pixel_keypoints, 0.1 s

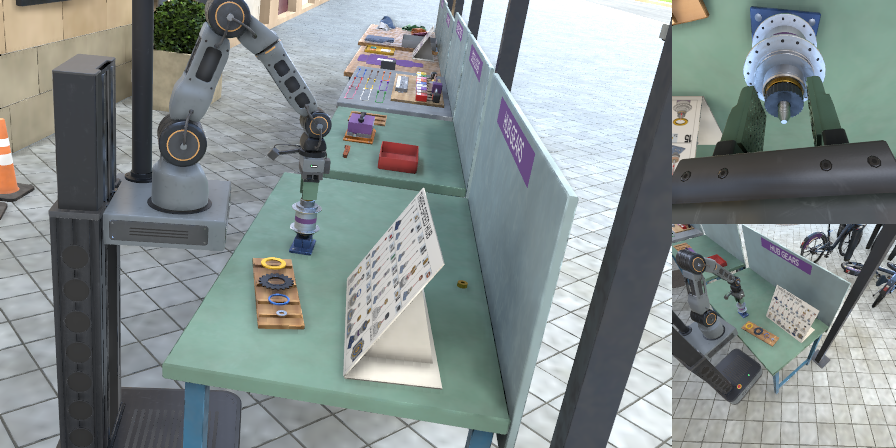R -72 -84 1809, -11 92 37, -15 -38 91, 39. Base. Camera 1617, 11 -92 -37

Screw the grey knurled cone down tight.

R476386500478457503466445497
